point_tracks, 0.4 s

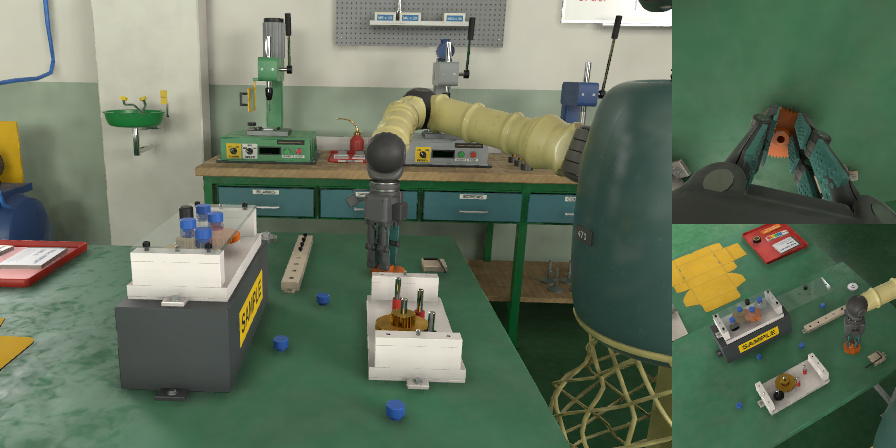R 101 76 1286, -1 97 25, 56 -20 81, 23. Base. Camera 1271, 2 -97 -25
0: (383.1, 203.9, 1.257)
1: (376.5, 260.3, 1.269)
2: (386.3, 255.4, 1.304)
base: (0.000, 0.000, 0.000)

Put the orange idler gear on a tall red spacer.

0: (383.7, 189.2, 1.246)
1: (378.1, 245.7, 1.262)
2: (385.9, 242.1, 1.289)
